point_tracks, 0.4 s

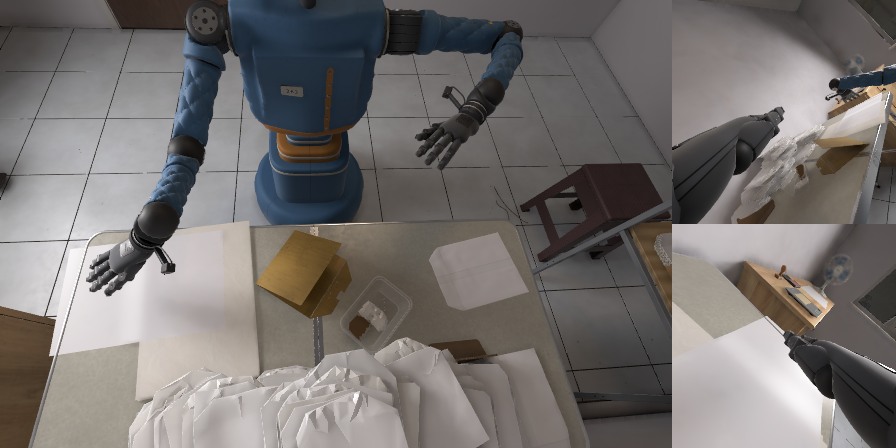R -459 120 781, -10 46 88, -95 22 -22, 29, tips 58 103 74, 33 143 96, 6 153 102, -22 144 97. L 226 -152 797, -45 77 45, 44 -24 86, 27, tips 57 -103 74, 33 -141 99, 6 -153 101, -22 -144 97. Camera 1587, 6 -43 -90
0: (118.3, 254.0, 0.675)
1: (153.7, 270.5, 0.786)
2: (131.8, 275.8, 0.775)
3: (0.058, 0.103, 0.074)
4: (0.033, 0.143, 0.096)
5: (0.006, 0.153, 0.102)
6: (-0.022, 0.144, 0.097)
10: (458.0, 115.3, 0.743)
11: (429.6, 160.0, 0.817)
12: (425.8, 161.6, 0.776)
13: (0.057, -0.103, 0.074)
14: (0.033, -0.141, 0.099)
15: (0.006, -0.153, 0.101)
16: (-0.022, -0.144, 0.097)

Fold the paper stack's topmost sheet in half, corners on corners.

0: (97.7, 259.4, 0.654)
1: (140.6, 275.0, 0.764)
2: (118.8, 278.3, 0.759)
10: (458.0, 115.3, 0.743)
11: (429.5, 160.0, 0.817)
12: (425.7, 161.6, 0.776)
13: (0.058, -0.103, 0.074)
14: (0.033, -0.143, 0.095)
15: (0.006, -0.152, 0.101)
16: (-0.021, -0.144, 0.097)
